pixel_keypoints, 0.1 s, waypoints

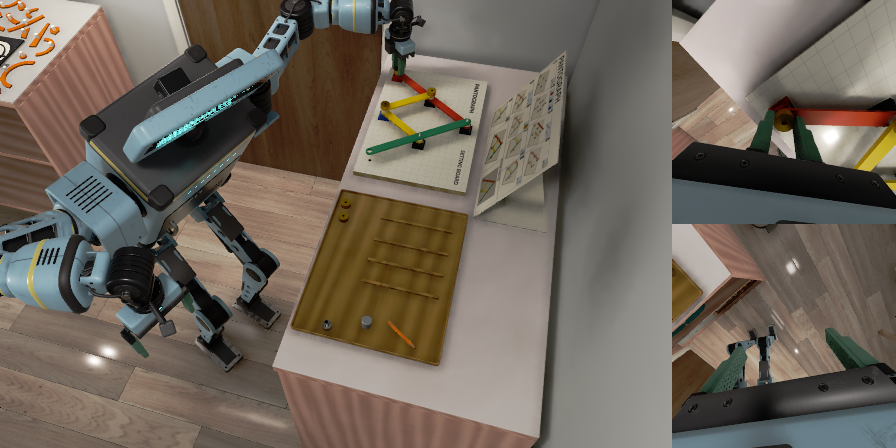R -334 206 1112, 4 59 80, -62 65 -45, 110. L 201 -503 1825, 4 59 80, 43 72 -55, 27. Base. Camera 1239, -4 -59 -80

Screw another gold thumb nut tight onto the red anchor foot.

R312610500 L563219500558272502563262498 B500500500
